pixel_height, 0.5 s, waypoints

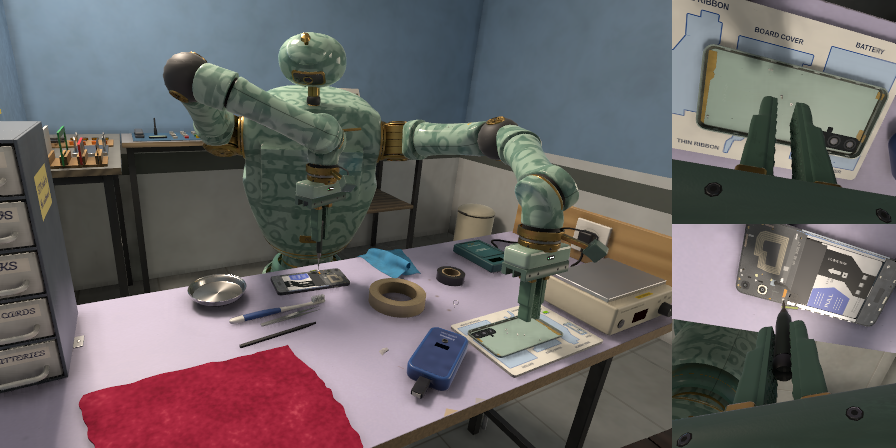R -19 323 821, -1 100 -1, -64 -1 -77, 11. L 353 366 608, 4 99 -11, -88 -2 -47, 12. Base. Camera 419, 2 34 94, 100 -5 0

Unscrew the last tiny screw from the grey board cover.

R319232100500500500489 B500500500
